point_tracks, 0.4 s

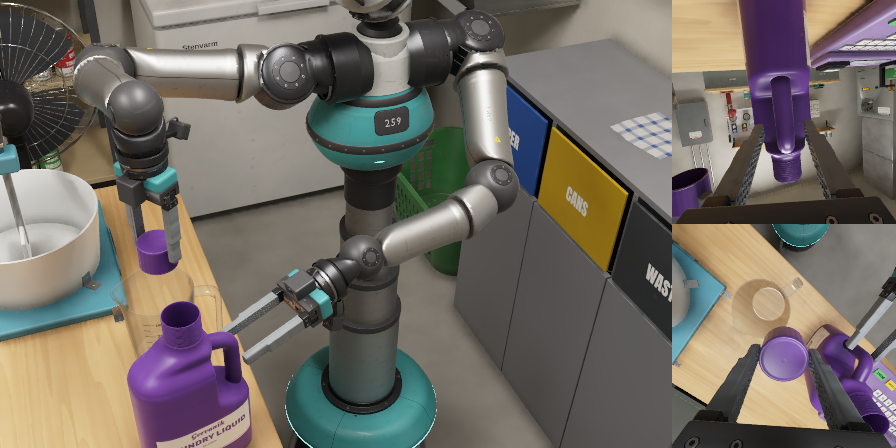R -259 30 1217, -1 78 62, 84 35 -42, 57. L -137 170 1199, -77 52 -36, 62 48 -62, 48. Camera 1933, 1 -79 -61
0: (145.2, 176.0, 1.142)
1: (136.1, 234.7, 1.233)
2: (176.0, 253.7, 1.201)
10: (305.0, 295.9, 1.243)
11: (252.1, 356.3, 1.178)
12: (226.0, 329.1, 1.220)

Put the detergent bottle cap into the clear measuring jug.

0: (143.8, 177.5, 1.157)
1: (137.5, 236.6, 1.245)
2: (171.7, 252.9, 1.217)
10: (309.6, 292.1, 1.246)
11: (257.1, 352.2, 1.181)
12: (230.8, 325.1, 1.223)
